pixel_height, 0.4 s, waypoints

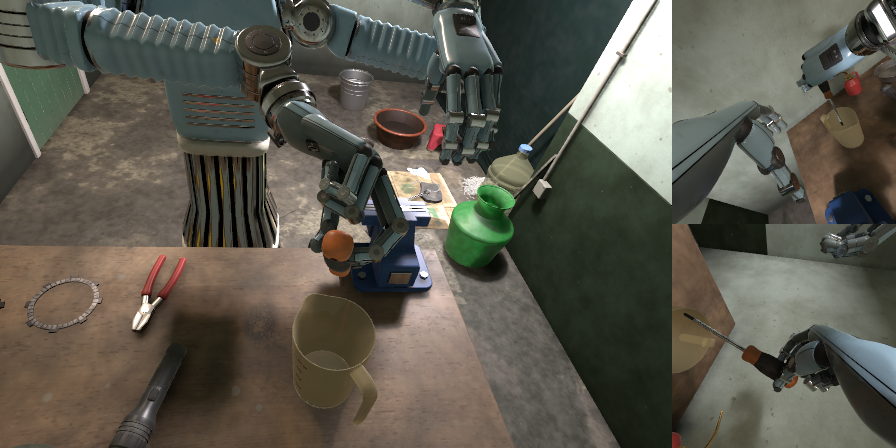R 42 300 292, -27 53 -81, 94 -4 -33, 26, tips 16 69 127, 26 112 128, 7 110 127, -10 64 58, -22 63 51. L 183 262 507, 0 100 0, -11 0 99, 108, tips 16 -23 126, 25 -155 127, 6 -155 127, -11 -156 122, -28 -156 103. Camera 631, 9 68 73, 99 -13 0

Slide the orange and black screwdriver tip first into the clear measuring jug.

R355248350474484508485t503519495i498484496m499487496r500501499l501500501 L437127369
